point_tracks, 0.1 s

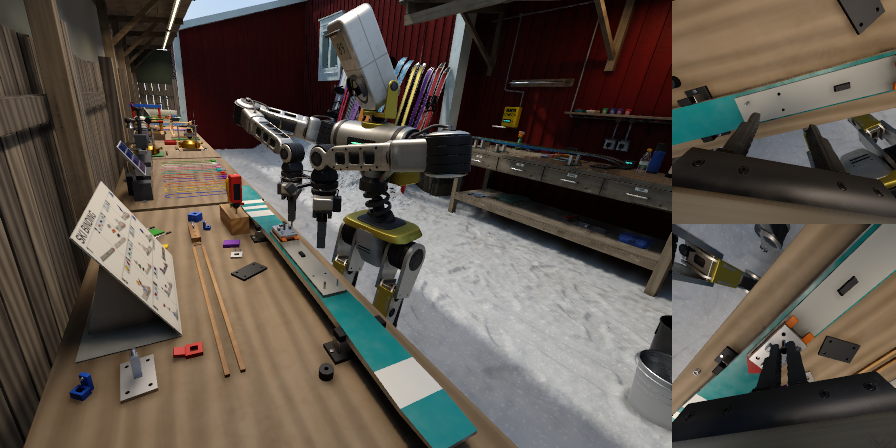R -145 -24 1068, -5 93 35, -6 35 -93, 9. L -38 35 850, -6 93 35, 1 -35 94, 65. Base. Camera 515, 6 -93 -36
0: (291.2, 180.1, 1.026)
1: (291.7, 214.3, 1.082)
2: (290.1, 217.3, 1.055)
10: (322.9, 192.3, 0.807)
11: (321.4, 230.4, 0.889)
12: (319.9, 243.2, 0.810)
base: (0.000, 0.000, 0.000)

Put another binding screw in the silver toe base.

0: (292.4, 182.7, 1.028)
1: (292.6, 217.1, 1.080)
2: (291.6, 219.2, 1.061)
10: (322.9, 192.4, 0.807)
11: (321.4, 230.5, 0.890)
12: (319.9, 243.3, 0.810)
